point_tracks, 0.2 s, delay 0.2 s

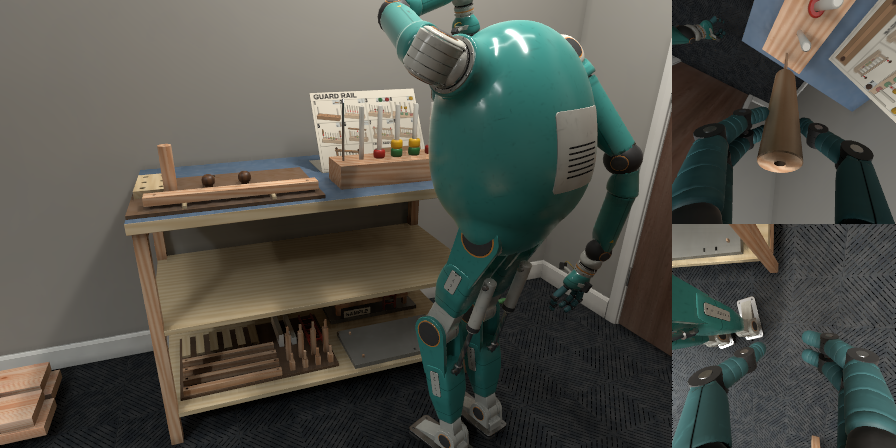R 740 274 1522, -27 82 50, 90 4 43, 39, tips 0 -29 145, 12 28 147, -12 28 147. L 437 -535 1514, 24 80 54, -73 -22 65, 29, tips 0 23 146, 12 -24 147, -12 -23 146. Base. Camera 1237, -1 -93 -37
0: (577.5, 277.9, 1.462)
1: (551.8, 305.9, 1.509)
2: (564.3, 305.2, 1.535)
3: (0.000, -0.029, 0.145)
4: (0.012, 0.028, 0.147)
5: (-0.012, 0.028, 0.147)
10: (464.2, 22.9, 1.449)
11: (460.8, 60.9, 1.530)
12: (474.5, 60.7, 1.498)
13: (0.000, 0.023, 0.146)
14: (0.012, -0.024, 0.147)
15: (-0.012, -0.023, 0.146)
base: (0.000, 0.000, 0.000)

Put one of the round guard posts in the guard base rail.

0: (577.6, 278.0, 1.462)
1: (551.9, 305.9, 1.509)
2: (564.4, 305.3, 1.534)
4: (0.012, 0.028, 0.146)
5: (-0.012, 0.028, 0.146)
10: (463.9, 30.3, 1.456)
11: (462.7, 67.6, 1.532)
12: (472.2, 67.6, 1.510)
13: (0.000, 0.009, 0.140)
14: (0.012, -0.012, 0.144)
15: (-0.012, -0.013, 0.144)
